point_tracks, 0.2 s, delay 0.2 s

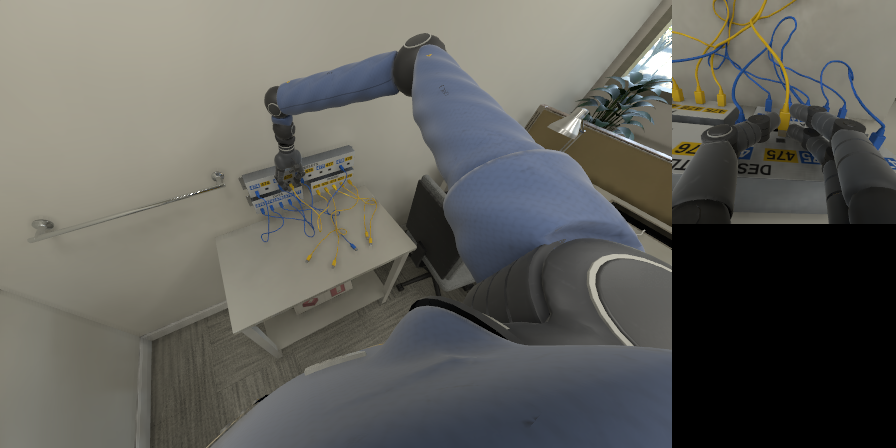R -200 -178 1004, -6 62 78, -86 37 -36, 9, tips 0 -16 176, 15 16 178, -15 15 178. Base. Head -27 51. Camera 923, 0 -63 -78
0: (287.4, 160.8, 0.911)
1: (293.3, 182.3, 1.010)
2: (287.2, 184.3, 0.999)
3: (0.000, -0.016, 0.176)
4: (0.015, 0.016, 0.178)
5: (-0.015, 0.015, 0.178)
base: (0.000, 0.000, 0.000)
head: (-0.470, 0.889)

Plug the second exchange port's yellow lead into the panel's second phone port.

0: (288.4, 159.5, 0.914)
1: (292.5, 181.5, 1.010)
2: (288.4, 182.8, 1.003)
3: (0.000, -0.004, 0.171)
4: (0.015, 0.006, 0.174)
5: (-0.015, 0.006, 0.174)
base: (0.000, 0.000, 0.001)
